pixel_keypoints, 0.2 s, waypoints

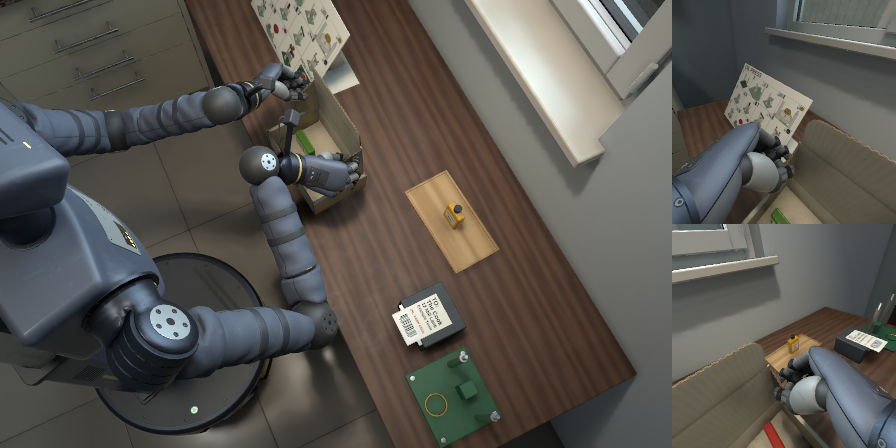R 21 -134 1209, 33 -33 88, 87 46 -16, 1, tips 17 44 124, 22 63 128, 4 56 125, -13 59 121, -28 52 109. L -74 -283 1258, 68 23 70, 1 95 -31, 1, tips 17 -41 124, 22 -62 128, 4 -54 125, -13 -57 121, -28 -51 109. Camera 1976, 0 -32 -95

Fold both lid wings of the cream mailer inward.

R480434509496407508503411509t495508497i499482494m500497499r500500500l500500500 L417285507459324506459315505t496491497i499517494m501501500r500501500l500500500
